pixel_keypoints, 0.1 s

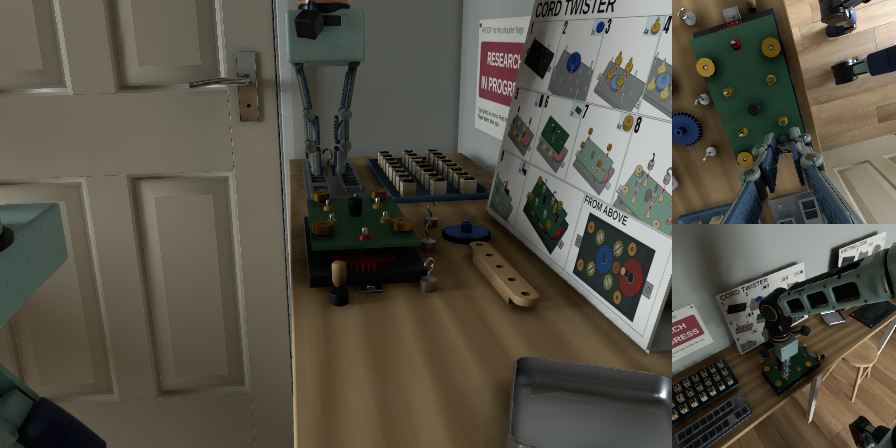R -11 -86 783, 2 95 31, -100 4 -6, 17. Base. Camera 261, -2 -95 -30

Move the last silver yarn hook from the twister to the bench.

R492256545501390542486392543
